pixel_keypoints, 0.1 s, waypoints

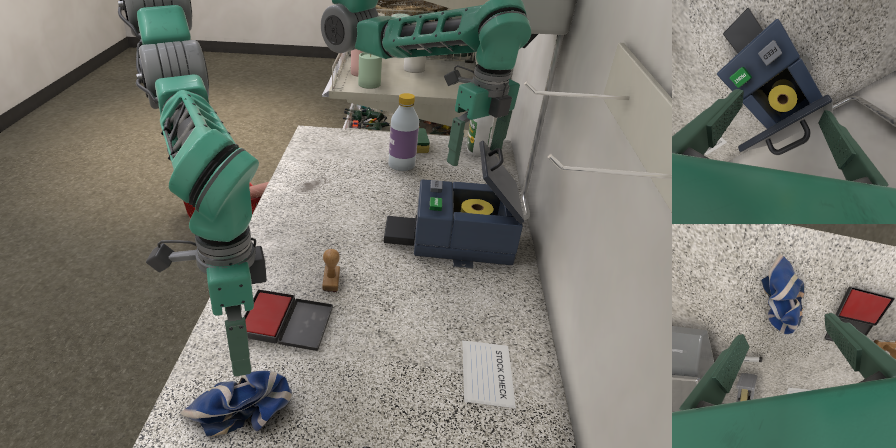R -132 146 742, 0 82 57, -24 -55 80, 104. L 273 -141 1091, -5 81 58, 85 -27 45, 104. Base. Camera 705, 0 -82 -57

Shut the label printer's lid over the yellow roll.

R392557501406715499397616500 L636329516643404517596419514 B500500500
